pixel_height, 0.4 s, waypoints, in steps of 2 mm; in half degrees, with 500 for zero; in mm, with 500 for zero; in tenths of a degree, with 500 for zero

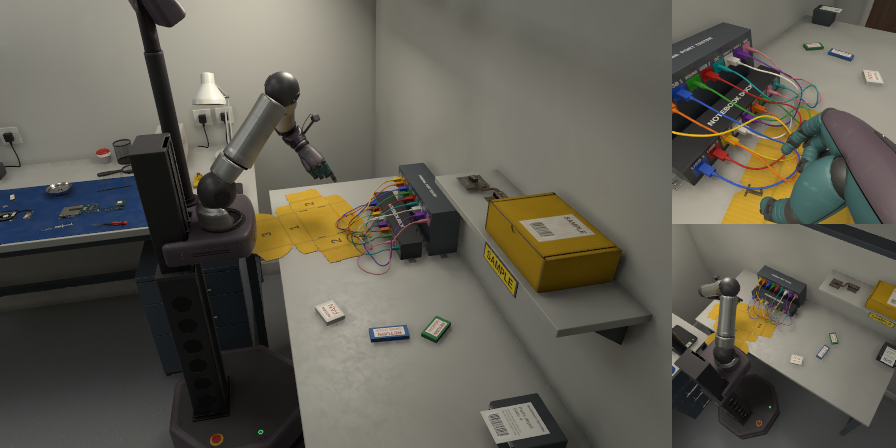R -48 795 1615, 51 84 18, 33 0 -94, 33, tips 15 14 125, 15 80 126, 6 43 74, -10 40 66, -21 39 60. Base. Camera 1819, -2 53 85, 100 4 0

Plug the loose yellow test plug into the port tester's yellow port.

R324175512500499501501t500500500i500500500m500499499l500500500 B500500500
